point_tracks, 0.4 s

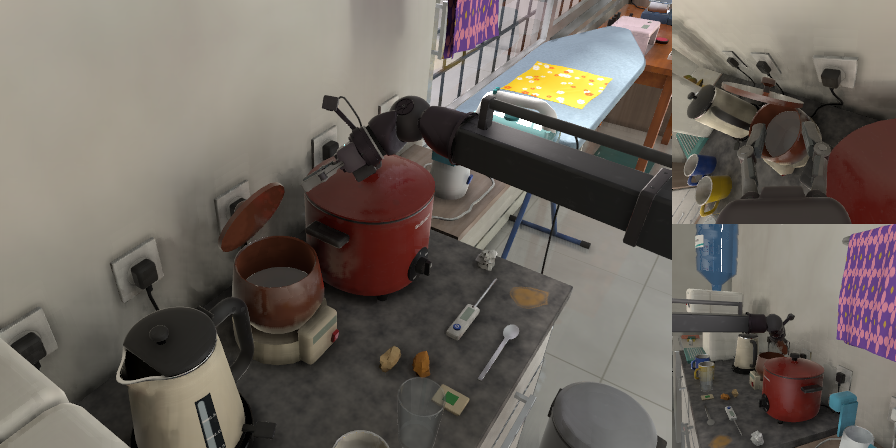R -45 -69 961, -85 51 15, 3 -23 97, 40. Camera 779, 0 -81 -59
0: (369.8, 143.0, 0.944)
1: (306.5, 184.6, 0.932)
2: (309.2, 178.8, 0.991)

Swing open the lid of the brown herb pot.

0: (365.4, 171.6, 0.884)
1: (299.5, 216.3, 0.903)
2: (307.0, 199.8, 0.956)
